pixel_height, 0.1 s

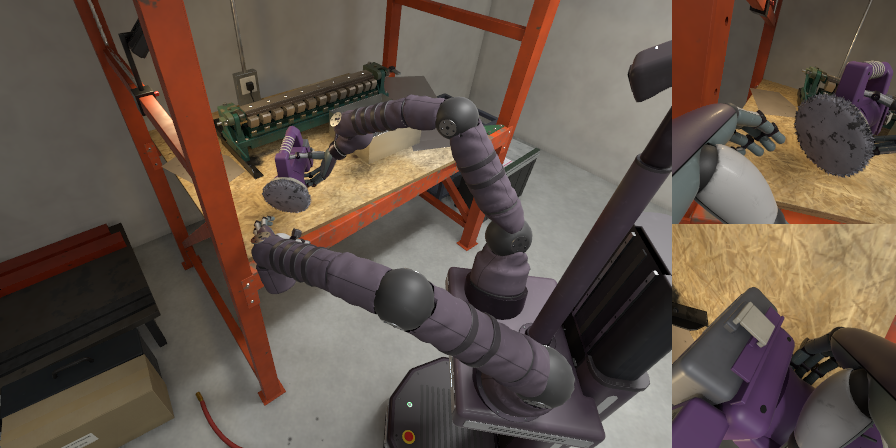R -145 734 1071, -99 13 -5, 12 98 17, 83, tips 9 -6 141, 20 90 141, 4 94 140, -12 97 136, -28 92 121. L -144 772 791, 36 55 75, 83 18 -53, 114, tips 15 24 137, 21 -110 140, 4 -109 140, -13 -110 136, -28 -111 118. Camera 922, -1 68 73, 100 1 0

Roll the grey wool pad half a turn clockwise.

R300160190523504493485t499529501i500477497m500485498r500492500l500496500 L288231151t500500500i501500500
